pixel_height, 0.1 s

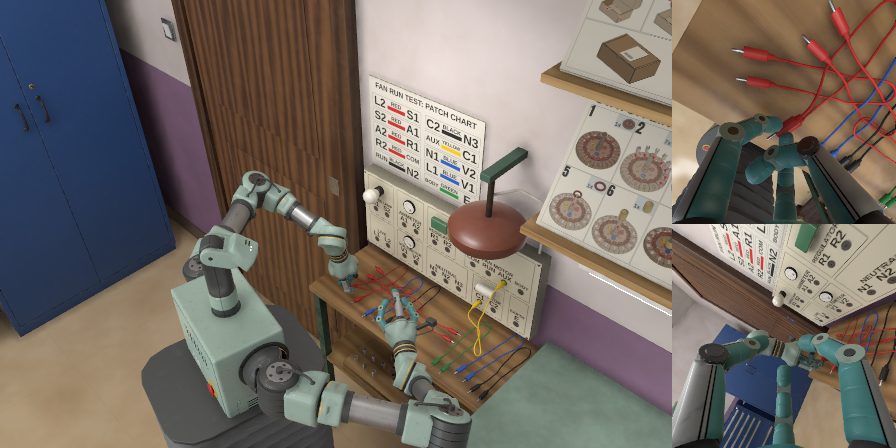R 70 1316 1279, -8 -14 99, -1 99 14, 40, tips 0 -28 146, 24 14 147, -24 14 147. L -56 1500 1530, 19 98 11, 90 -22 37, 19, tips 0 -29 101, 12 -4 144, -11 -3 144. Base. Camera 1551, -4 63 78, 100 7 0

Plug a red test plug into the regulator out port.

R394298235500500500501t500501500i500500500m501499500 L352286067501546509485t500500501i490501495m509500496 B500500500
